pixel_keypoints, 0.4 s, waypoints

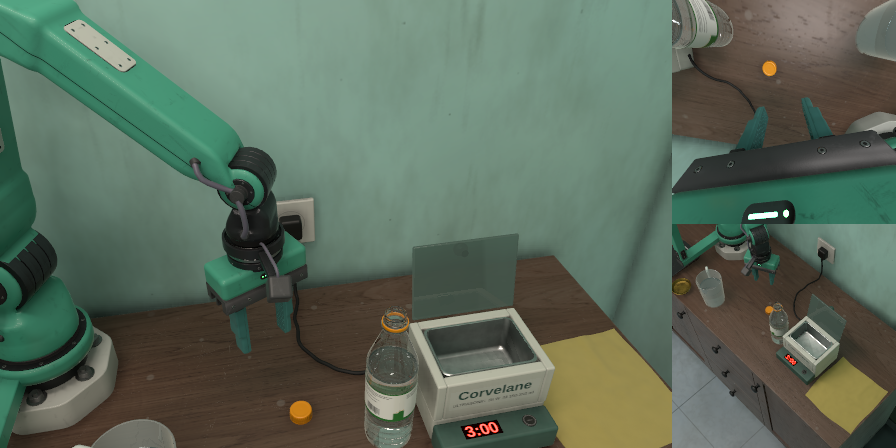R -91 135 713, 1 83 55, -79 34 -50, 48. Camera 652, -1 -83 -55

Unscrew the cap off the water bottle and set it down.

R418541499449639499403673499
